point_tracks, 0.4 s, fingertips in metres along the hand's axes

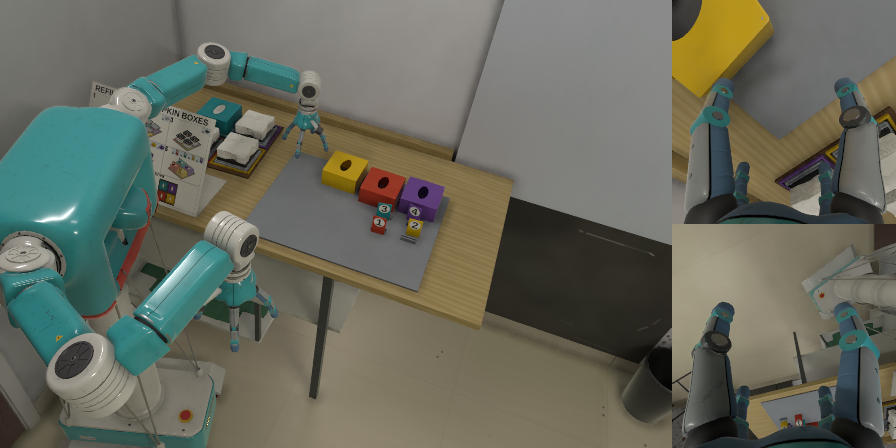R -191 172 1063, -9 71 70, -9 -71 70, 126, tips 0 -73 124, 73 0 123, 0 73 123, -72 0 123. L -101 -268 1826, -9 71 70, -30 65 -70, 126, tips 0 73 123, 72 0 123, 0 -73 123, -73 0 123. Base. Camera 2023, 9 -71 -70
0: (232.9, 272.3, 0.979)
1: (233.8, 345.5, 1.011)
2: (236.6, 283.0, 1.114)
3 thumb: (0.000, -0.073, 0.124)
4 index: (0.073, 0.000, 0.123)
5 middle: (0.000, 0.073, 0.123)
6 ring: (-0.072, 0.000, 0.123)
10: (306.5, 110.8, 1.742)
11: (296.6, 154.2, 1.775)
12: (311.7, 129.8, 1.877)
13 thumb: (0.000, 0.073, 0.123)
14 index: (0.072, 0.000, 0.123)
15 middle: (0.000, -0.073, 0.123)
16 ring: (-0.073, 0.000, 0.123)
base: (0.000, 0.000, 0.000)

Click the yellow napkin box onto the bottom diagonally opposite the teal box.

0: (236.3, 274.3, 0.980)
1: (236.8, 347.2, 1.013)
2: (239.3, 284.7, 1.115)
3 thumb: (0.000, -0.072, 0.124)
4 index: (0.072, 0.000, 0.123)
5 middle: (0.000, 0.072, 0.124)
10: (308.1, 111.9, 1.742)
11: (298.0, 155.2, 1.776)
12: (313.0, 130.8, 1.877)
13 thumb: (0.000, 0.072, 0.123)
14 index: (0.073, 0.000, 0.123)
15 middle: (0.000, -0.072, 0.123)
base: (0.069, -0.001, -0.092)
